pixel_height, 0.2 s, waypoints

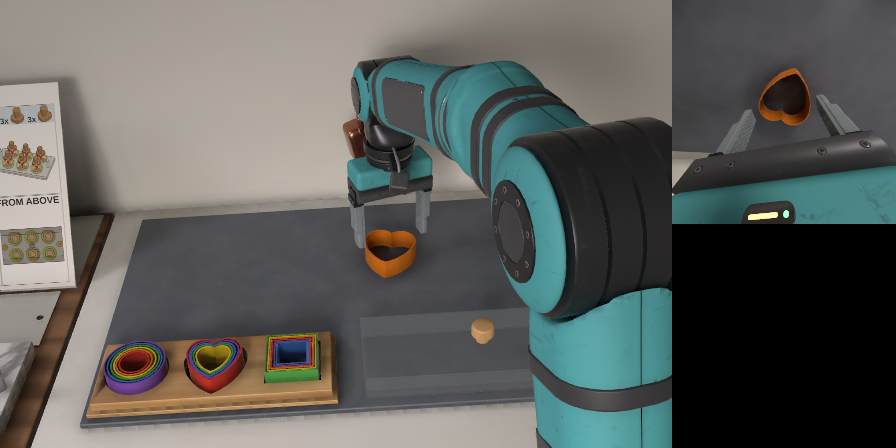R 42 676 957, 0 100 0, -95 0 -32, 85. Camera 734, -3 57 82, 100 6 0

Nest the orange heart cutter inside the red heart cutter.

R390239040500499500500
